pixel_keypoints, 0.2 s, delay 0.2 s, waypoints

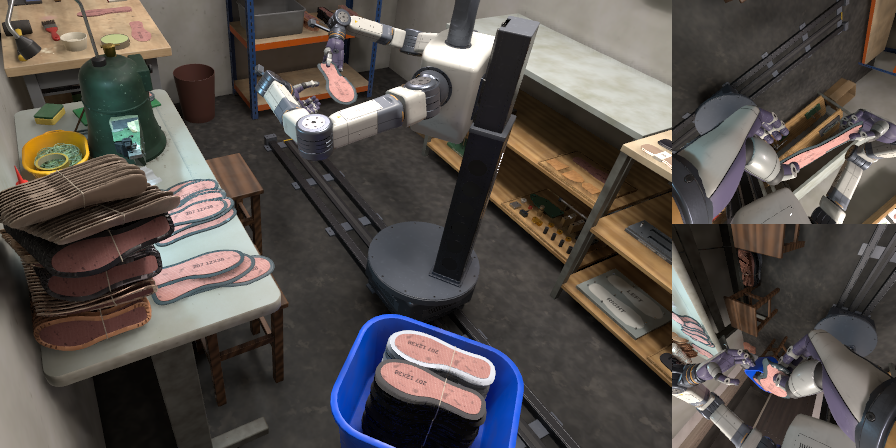R -30 -563 1853, -4 64 -77, -20 75 63, 0, tips 16 36 124, 21 52 125, 5 51 124, -13 48 121, -28 49 109. L -73 -445 1734, 78 -41 47, 16 -60 -78, 46, tips 15 -16 124, 21 -77 126, 4 -77 125, -13 -78 121, -27 -80 109. Base. Camera 1706, 6 -76 -65

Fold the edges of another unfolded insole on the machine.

R492247500491260499490272502t502512496i499492497m500498499r501498500l500500500 L460313515490289518488306511t500492500i500510500m500507500r500509500l500511500 B500500500
